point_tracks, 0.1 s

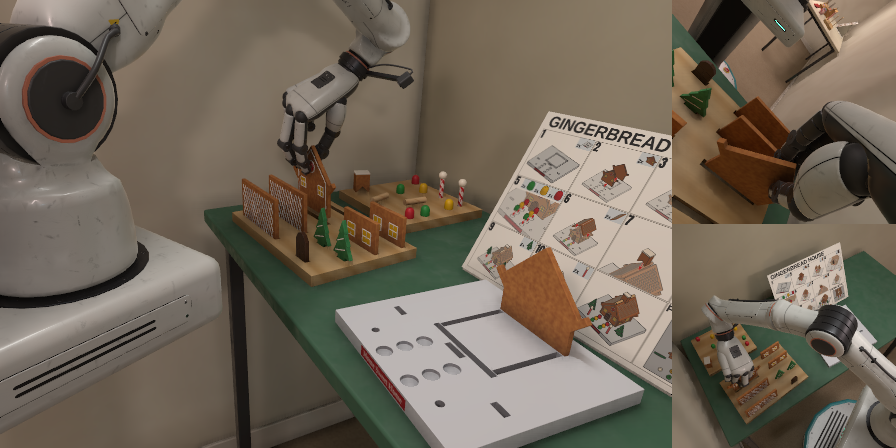R -55 -126 1042, -17 81 57, -84 18 -51, 3, tips 21 54 176, 34 78 178, 9 78 178, -14 58 81, -31 58 73. Base. Camera 1181, 3 -93 -37
0: (316.6, 105.3, 0.974)
1: (312.6, 160.1, 1.047)
2: (303.0, 161.5, 1.036)
3: (0.021, 0.054, 0.176)
4: (0.034, 0.078, 0.178)
5: (0.009, 0.078, 0.178)
6: (-0.014, 0.058, 0.081)
7: (-0.031, 0.058, 0.073)
base: (0.000, 0.000, 0.000)

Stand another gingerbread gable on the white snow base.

0: (320.6, 86.9, 0.948)
1: (315.6, 144.6, 1.020)
2: (306.9, 145.6, 1.010)
3: (0.023, 0.073, 0.169)
4: (0.032, 0.069, 0.175)
5: (0.008, 0.070, 0.174)
6: (-0.015, 0.059, 0.081)
7: (-0.030, 0.058, 0.073)
